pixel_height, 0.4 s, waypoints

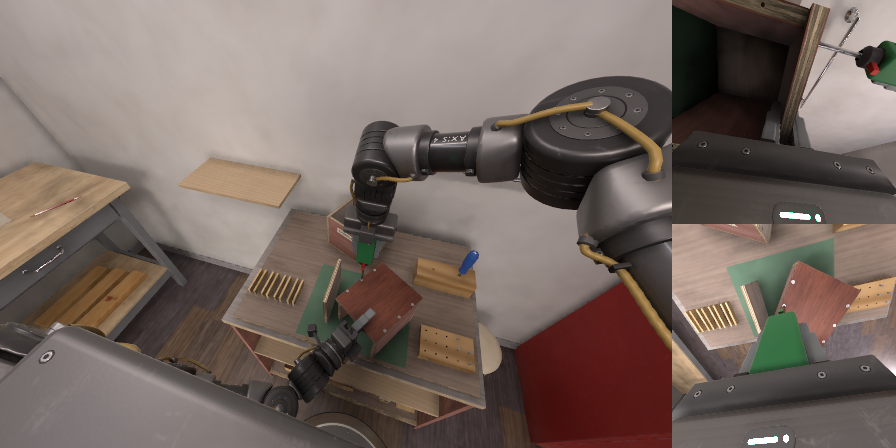R 76 492 380, 0 100 1, 96 0 -28, 42. L 90 645 277, 73 0 68, 0 -100 0, 11. Base. Camera 805, 0 72 69, 100 0 0

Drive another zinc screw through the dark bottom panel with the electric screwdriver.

R365252301500501500490 L369314159501500499489 B500500500
